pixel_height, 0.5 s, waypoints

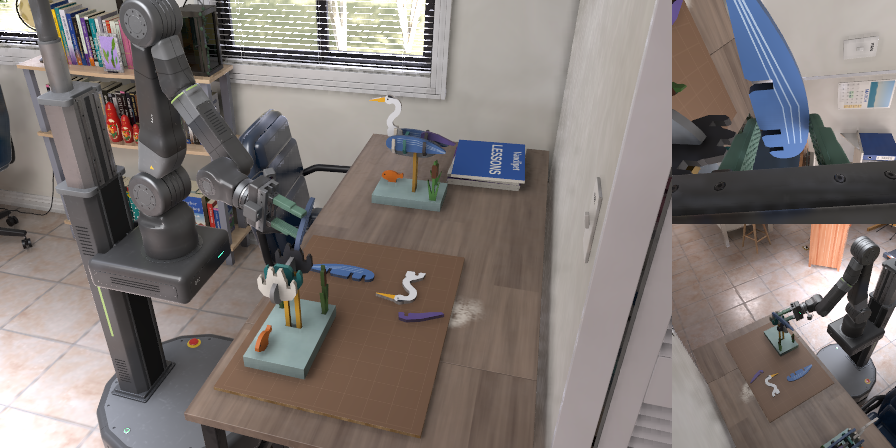R -98 657 1090, 82 22 -52, 16 -97 -16, 49. Base. Camera 952, -1 52 86, 100 3 0

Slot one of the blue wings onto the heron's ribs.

R279237279482517482490 B500500500
